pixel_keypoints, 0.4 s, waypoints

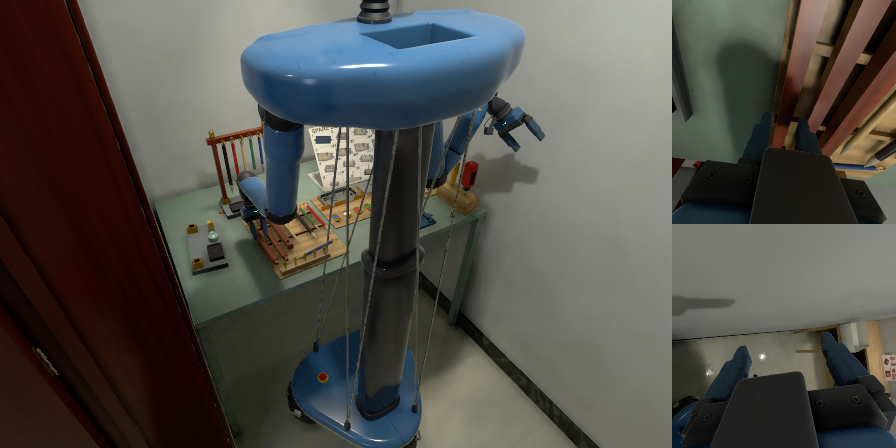R 661 -283 1386, 71 69 15, 37 -18 -91, 94. L -298 41 1581, 14 90 42, 87 -31 39, 34. Base. Camera 1851, -1 -79 -61

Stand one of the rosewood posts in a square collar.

R667338500 L418479508431518508418524507 B501499500
